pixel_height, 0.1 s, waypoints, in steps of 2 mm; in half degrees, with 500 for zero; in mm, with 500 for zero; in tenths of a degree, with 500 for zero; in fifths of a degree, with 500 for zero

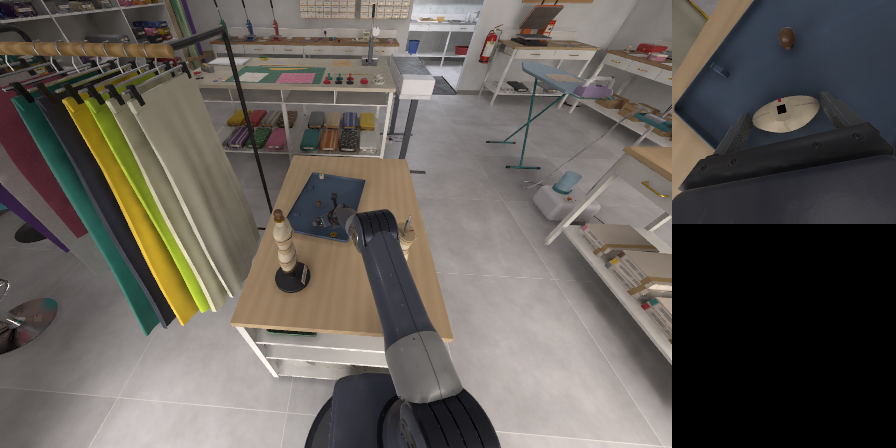R -49 763 778, -37 70 61, 86 0 51, 98. Base. Head 6 45. Camera 1534, 0 71 70, 100 0 0

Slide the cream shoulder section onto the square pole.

R324218386500500500460 B500500499 E498500
